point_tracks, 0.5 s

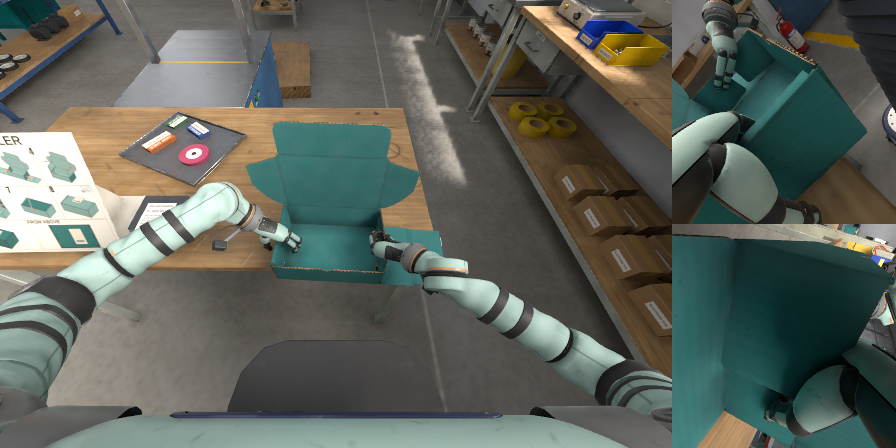R 115 30 638, 1 -45 89, -100 -2 1, 0, tips 10 31 104, 17 40 105, 3 41 104. L -140 64 647, 1 55 83, -100 -4 3, 52, tips 12 -7 105, 18 -72 105, 3 -71 105. Base. Head 0 52. Camera 1403, 0 -55 -84
0: (388.0, 262.3, 0.531)
1: (383.6, 234.7, 0.638)
2: (375.8, 234.6, 0.638)
3: (0.010, 0.031, 0.104)
4: (0.017, 0.040, 0.105)
5: (0.003, 0.041, 0.104)
10: (270.7, 222.0, 0.547)
11: (267.3, 247.0, 0.648)
12: (294.6, 248.1, 0.646)
13: (0.012, -0.007, 0.105)
14: (0.018, -0.072, 0.105)
15: (0.003, -0.071, 0.105)
base: (0.000, 0.000, 0.000)
head: (0.000, 0.908)

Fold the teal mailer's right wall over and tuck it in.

0: (387.7, 263.1, 0.536)
1: (383.6, 234.8, 0.642)
2: (375.8, 234.7, 0.642)
3: (0.018, 0.065, 0.084)
4: (0.014, 0.015, 0.089)
5: (0.004, 0.033, 0.100)
10: (268.1, 206.7, 0.492)
11: (262.8, 237.9, 0.592)
12: (296.7, 236.6, 0.593)
13: (0.012, -0.003, 0.104)
14: (0.018, -0.076, 0.105)
15: (0.004, -0.076, 0.105)
head: (-0.002, 0.905)
